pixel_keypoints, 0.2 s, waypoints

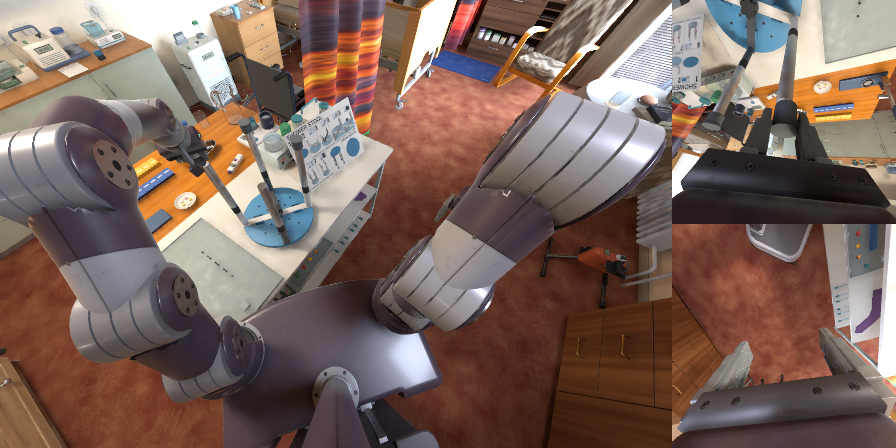R 331 9 613, 0 51 86, -74 -58 34, 94. L -405 -196 651, -22 4 98, -90 39 -21, 34. Base. Camera 927, 0 -50 -87

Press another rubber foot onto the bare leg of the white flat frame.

R643464499639522500600486498 L344370530354398525369391523 B500500500
